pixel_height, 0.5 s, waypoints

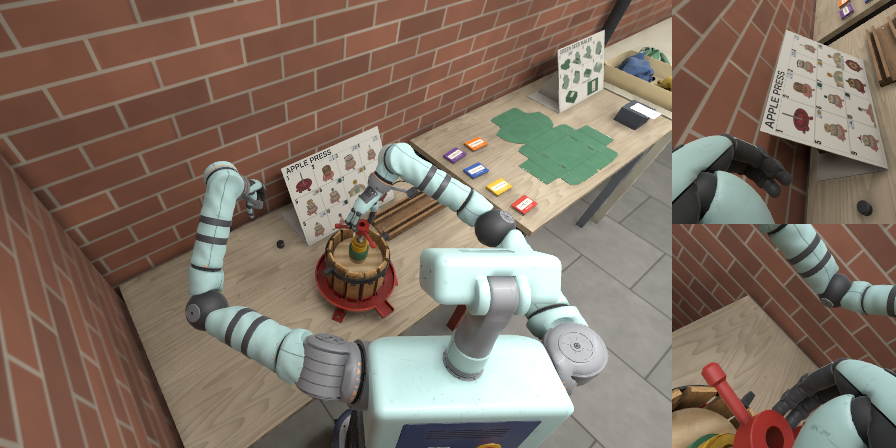R 96 776 658, 1 100 0, -84 0 -55, 35, tips 13 15 104, 17 63 105, 3 62 105. L -194 759 700, 0 100 0, -27 0 -96, 53, tips 13 -6 105, 18 -72 105, 3 -72 105. Base. Camera 1092, 2 76 65, 100 -3 0

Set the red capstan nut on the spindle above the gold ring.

R361224312500500500485t500520495i500488498m500493498 L256205332500500500501t500500500i500500500m500500500 B500500500
